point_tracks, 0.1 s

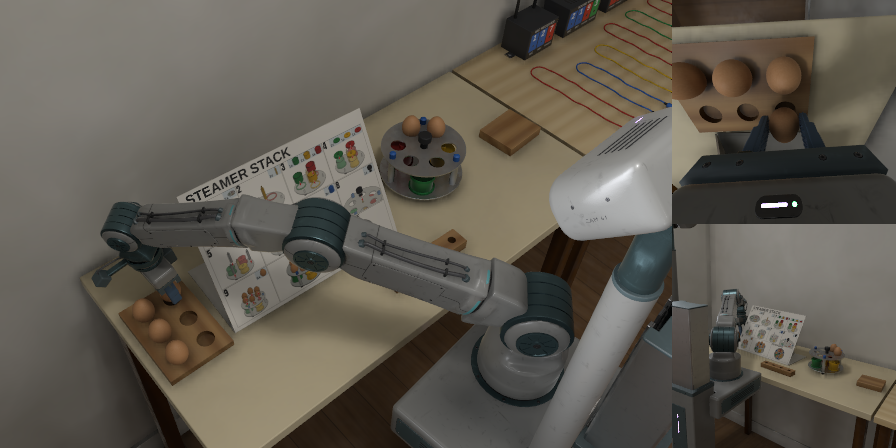R -333 129 1400, 12 56 82, -67 -56 48, 42. Base. Camera 1187, 0 -66 -75
0: (146.0, 256.8, 1.301)
1: (175.7, 297.7, 1.385)
2: (158.2, 278.9, 1.415)
base: (0.000, 0.000, 0.000)

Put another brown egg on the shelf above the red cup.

0: (145.6, 251.8, 1.259)
1: (175.7, 294.2, 1.343)
2: (158.9, 275.4, 1.372)
